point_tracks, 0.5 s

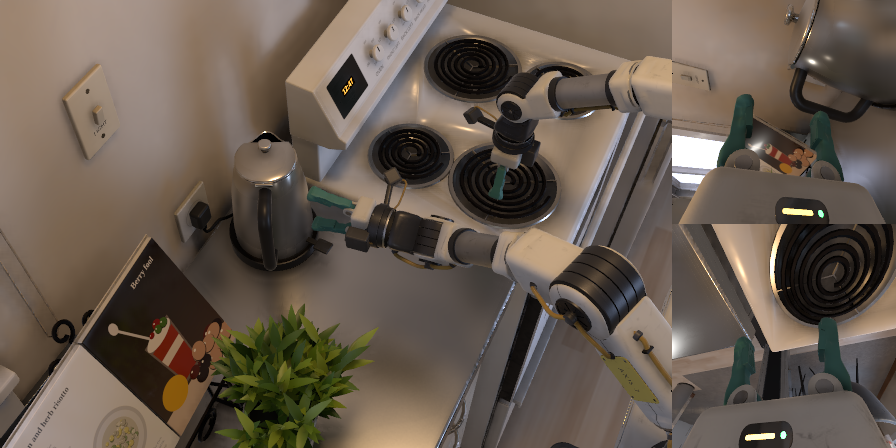R 301 -86 1508, 2 60 80, 46 -72 52, 72. L -28 -22 1338, -93 -25 26, 7 58 81, 64. Camera 1290, -2 -60 -80
0: (514.0, 128.5, 1.412)
1: (494.6, 192.8, 1.484)
2: (513.2, 157.3, 1.532)
10: (389.7, 227.8, 1.307)
11: (319.9, 224.2, 1.372)
12: (315.1, 192.7, 1.304)

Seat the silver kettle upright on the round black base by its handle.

0: (513.8, 128.3, 1.412)
1: (494.4, 192.6, 1.485)
2: (513.0, 157.1, 1.532)
10: (397.8, 229.5, 1.299)
11: (327.3, 226.2, 1.365)
12: (322.6, 194.6, 1.297)
